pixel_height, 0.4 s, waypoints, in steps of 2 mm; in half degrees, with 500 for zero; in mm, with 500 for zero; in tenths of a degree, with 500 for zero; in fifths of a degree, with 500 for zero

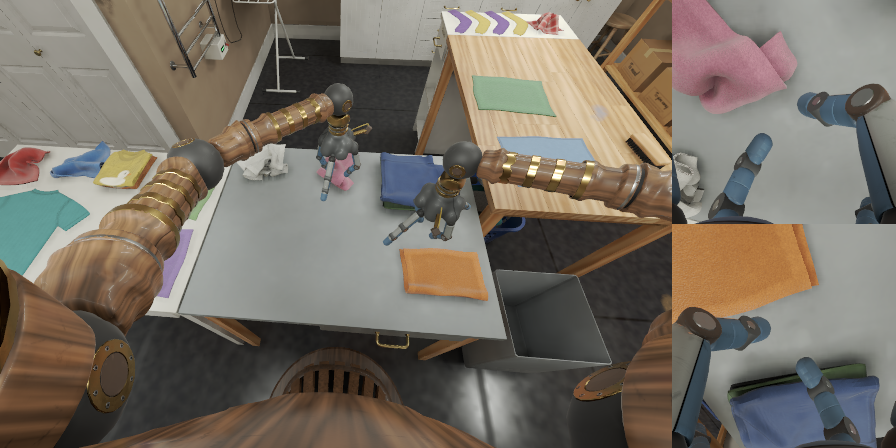R 280 732 443, 0 100 0, -43 0 90, 42, tips 0 -31 179, 146 0 158, 0 31 179, -146 0 157. L 6 753 693, 0 100 0, 94 0 -34, 43, tips 0 31 179, 143 0 160, 0 -31 179, -144 0 159. Base. Head 5 58. Camera 1671, 0 85 53, 100 0 0

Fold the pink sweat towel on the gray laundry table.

R426225469i500500500m500500500r500500500 L336167445500500500501t500501500i503500497m500500500r498500498 B500500500 E500500
